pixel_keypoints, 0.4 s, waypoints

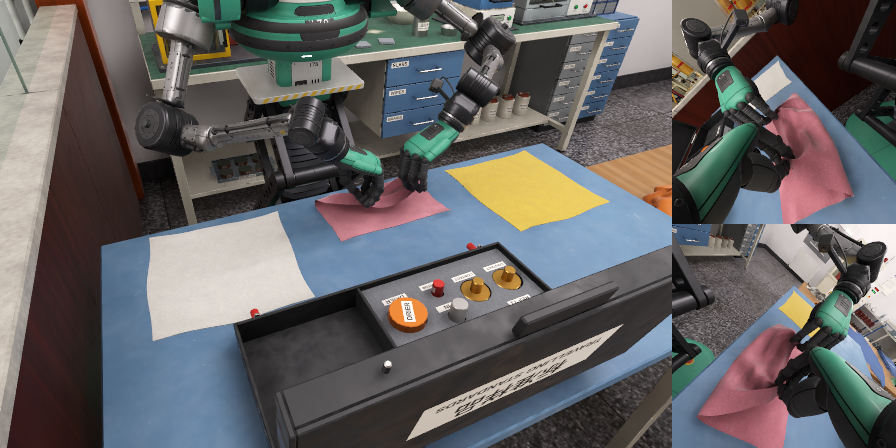R 46 -56 880, 3 78 62, 90 -29 31, 0, tips 15 49 120, 23 58 126, 5 50 123, -12 51 122, -27 53 109. L 167 -90 923, -2 80 59, 90 -24 36, 0, tips 15 -50 120, 26 -56 126, 4 -57 125, -12 -50 121, -28 -52 109. Base. Camera 546, 1 -79 -61

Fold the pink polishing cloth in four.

R528399491522478491531475491t503519489i497481491m499499499r500500500l500501501 L592376491586452491579455491t504481490i494518492m501509496r500500500l500500500 B501500500
